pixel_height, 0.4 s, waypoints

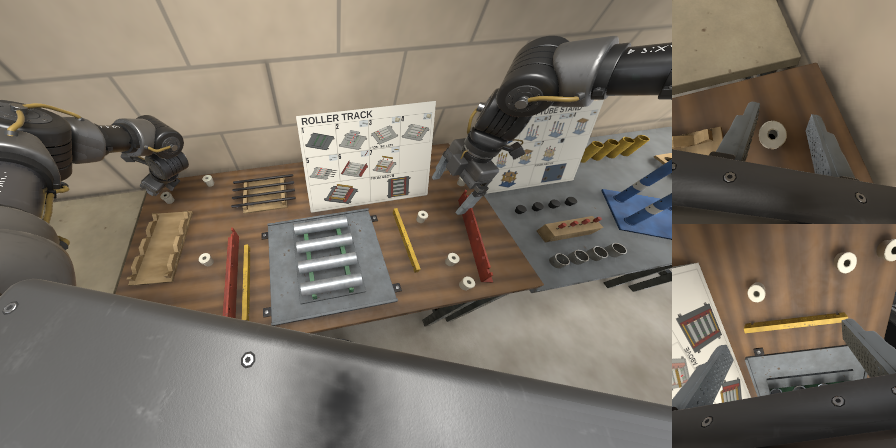R 288 465 396, -8 100 -2, 28 0 -96, 110. L -589 593 531, -67 71 23, 33 1 94, 48. Base. Head 10 57. Camera 665, 0 84 54, 100 0 0

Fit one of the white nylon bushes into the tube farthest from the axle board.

R448191201 L162192046500500500500
